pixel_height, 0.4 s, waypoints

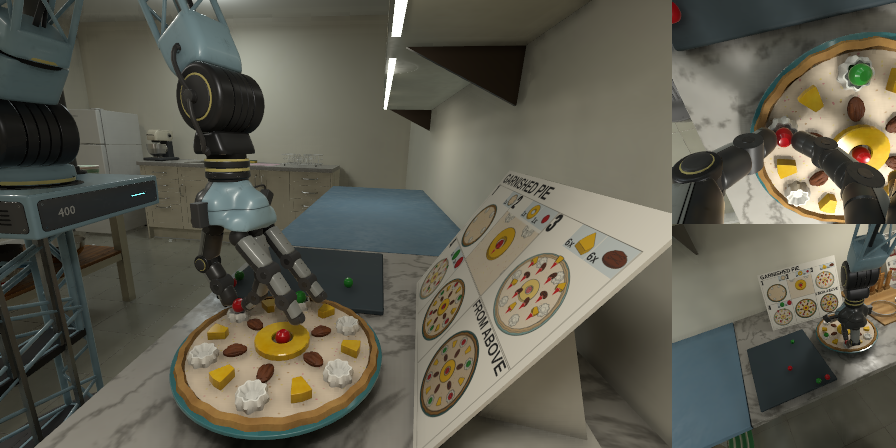R -143 227 423, 3 100 -2, 92 -3 -39, 13, tips 0 -19 176, 30 122 160, 0 17 178, -30 118 162. Camera 305, 1 25 97, 100 -3 0

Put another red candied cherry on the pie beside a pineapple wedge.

R238294078500500500498t500501499i500501500m500499500r500500500
